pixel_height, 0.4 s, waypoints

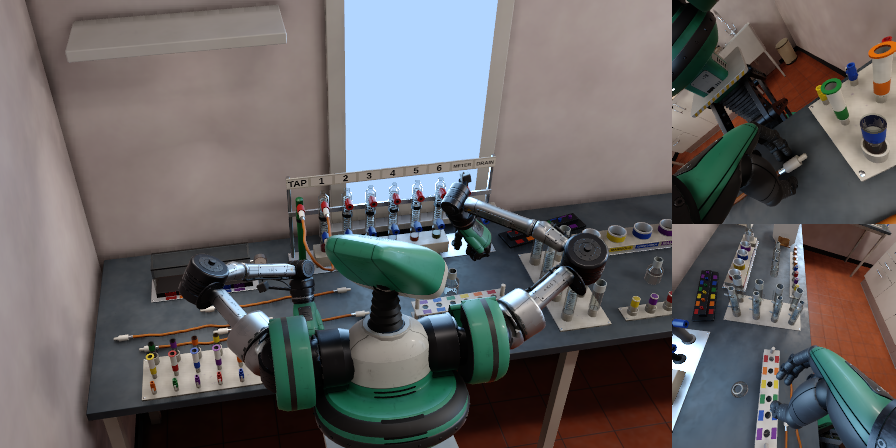R 324 1285 1518, -25 91 32, 93 32 -19, 30, tips 15 24 124, 24 69 126, 6 69 125, -10 41 66, -22 39 60. L -114 1505 1369, -1 100 -1, -20 1 98, 30, tips 15 -24 124, 24 -69 126, 6 -69 125, -10 -40 66, -22 -39 59. Base. Camera 1520, -1 62 79, 100 2 0

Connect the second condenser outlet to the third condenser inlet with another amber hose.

R465248236500500500499t500501500i500500499m500500500r500500500l500500500 L302350012500500500495t501496500i500503499m500502500r500500500l500500500 B500500500
